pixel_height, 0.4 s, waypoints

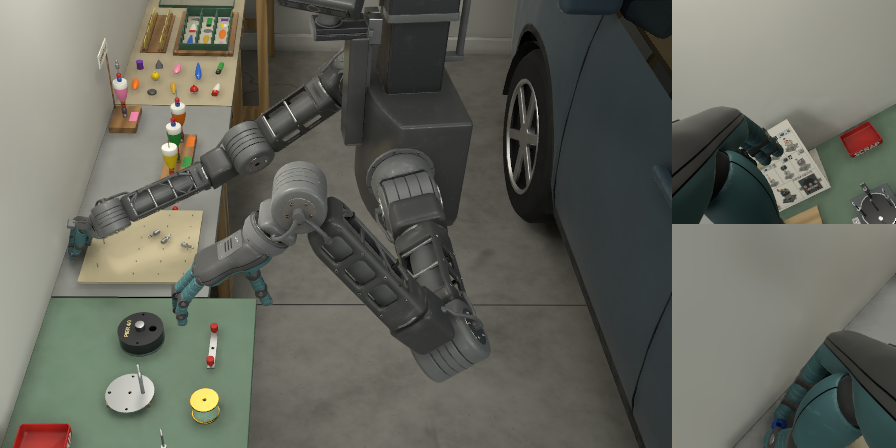R -604 1374 1469, -41 89 -17, -37 0 93, 2, tips 16 34 124, 16 59 126, 7 44 70, -10 41 63. L -129 837 800, 0 100 0, 99 0 15, 96, tips 15 12 123, 21 -106 124, 4 -106 125, -13 -107 122. Base. Camera 1389, 2 65 76, 100 -4 0

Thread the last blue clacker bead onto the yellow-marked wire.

R076243031501500500499t499505498i501495499m500500499r500500499 L224301551 B500500500
